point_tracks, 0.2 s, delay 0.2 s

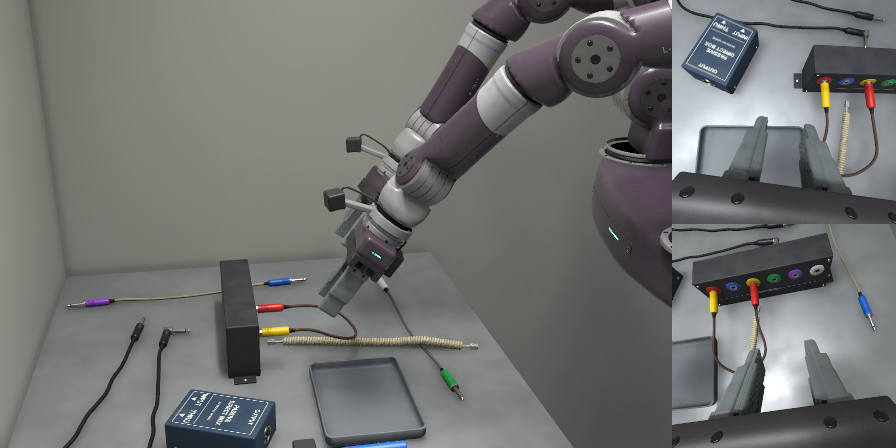R 20 21 1293, -60 78 17, -19 -35 92, 43. L -7 107 1093, -57 77 29, -1 -36 93, 35. Base. Camera 653, 0 -93 -37
0: (390.3, 179.3, 1.273)
1: (350.8, 242.2, 1.264)
2: (343.3, 228.8, 1.322)
10: (379.1, 233.6, 1.058)
11: (329.8, 289.2, 1.118)
12: (329.9, 306.4, 1.067)
base: (0.000, 0.000, 0.000)

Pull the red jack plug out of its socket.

0: (349.2, 212.7, 1.243)
1: (305.6, 274.3, 1.240)
2: (301.3, 261.4, 1.288)
10: (361.9, 255.9, 1.080)
11: (306.4, 309.1, 1.125)
12: (310.8, 325.6, 1.081)
